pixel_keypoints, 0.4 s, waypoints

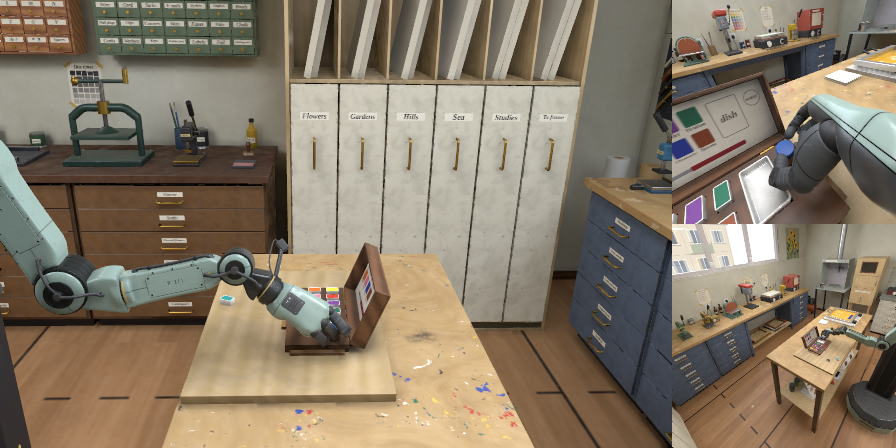R -2 232 1235, 48 55 68, 68 27 -69, 18, tips 22 30 129, 23 81 131, 8 54 78, -13 51 70. Base. Camera 713, 1 -94 -35

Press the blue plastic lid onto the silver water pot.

R463600488487633488497641491t499500500i500500500m500499510r500498509 B500500500
